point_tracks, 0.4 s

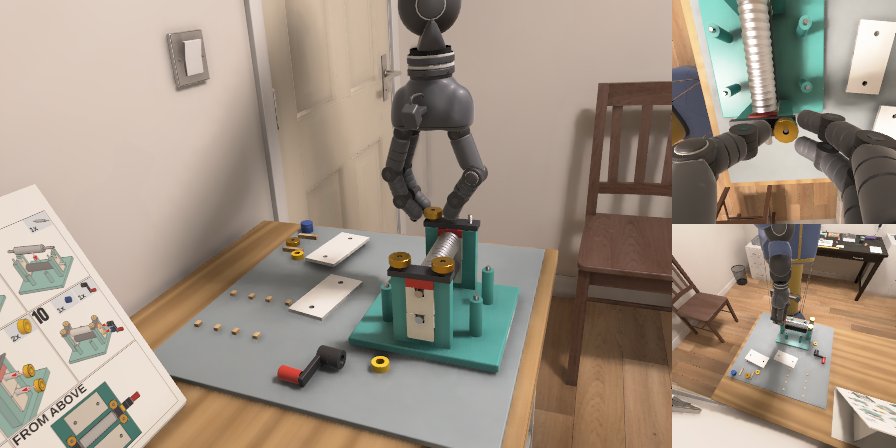R 139 -28 770, 9 92 38, -84 -13 52, 25, tips 0 -25 177, 15 23 178, -15 23 178. Camera 429, -8 -92 -38
0: (431.2, 118.6, 0.724)
1: (448.6, 204.9, 0.758)
2: (418.7, 201.4, 0.782)
3: (0.000, -0.025, 0.177)
4: (0.015, 0.023, 0.178)
5: (-0.015, 0.023, 0.178)

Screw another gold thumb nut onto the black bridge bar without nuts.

0: (431.3, 118.6, 0.724)
1: (441.1, 204.0, 0.764)
2: (426.1, 202.2, 0.776)
3: (0.000, -0.020, 0.177)
4: (0.015, 0.017, 0.178)
5: (-0.015, 0.016, 0.178)
